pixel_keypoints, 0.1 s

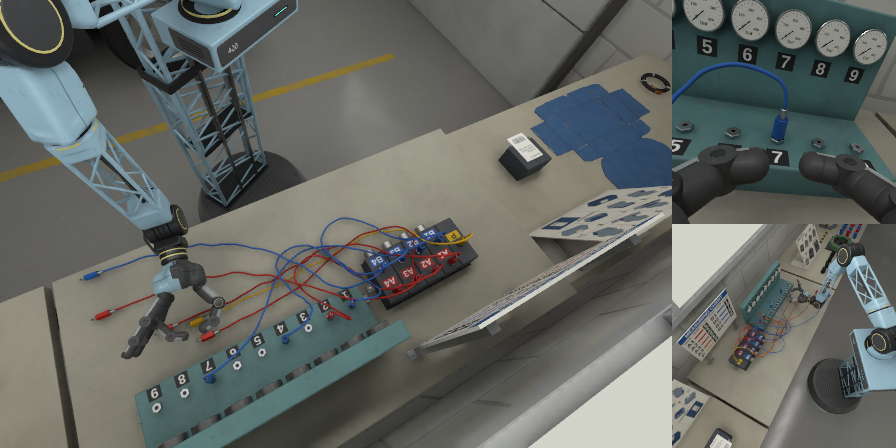R -322 254 742, 35 92 -20, -89 26 -37, 22, tips 0 -24 158, 30 125 157, 0 22 160, -30 125 157. Base. Camera 907, 6 -44 -89

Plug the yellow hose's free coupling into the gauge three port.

R343584481368652506346665495t500500500i500500500m500500500r500500500 B500500500
